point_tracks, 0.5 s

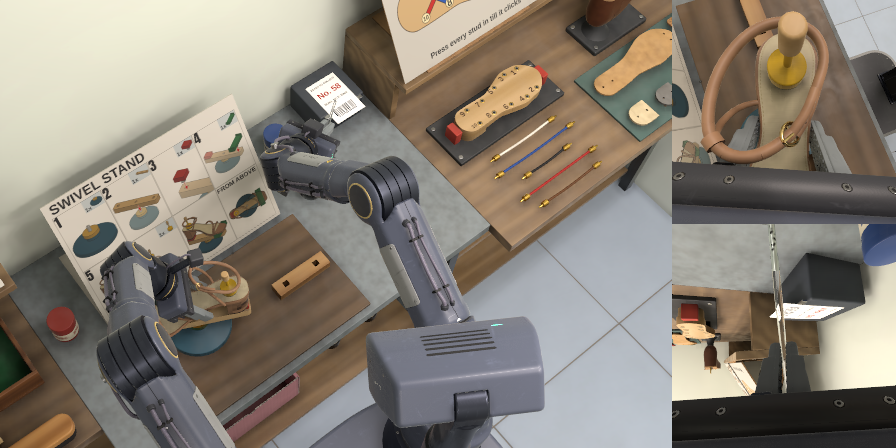R -20 -197 1970, 36 -42 83, -89 -41 18, 4. L -248 144 1805, 45 32 83, 23 86 -45, 50. Base. Camera 2590, 4 -48 -88
0: (302.3, 147.3, 1.871)
1: (330.6, 128.8, 1.968)
2: (319.9, 124.0, 1.973)
10: (163.1, 283.0, 1.705)
11: (204.9, 317.4, 1.789)
12: (198.7, 283.4, 1.821)
base: (0.000, 0.000, 0.000)

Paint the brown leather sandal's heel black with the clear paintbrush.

0: (299.1, 159.0, 1.883)
1: (326.5, 139.6, 1.981)
2: (317.8, 135.7, 1.985)
10: (163.4, 283.3, 1.706)
11: (204.5, 313.3, 1.794)
12: (199.8, 288.1, 1.818)
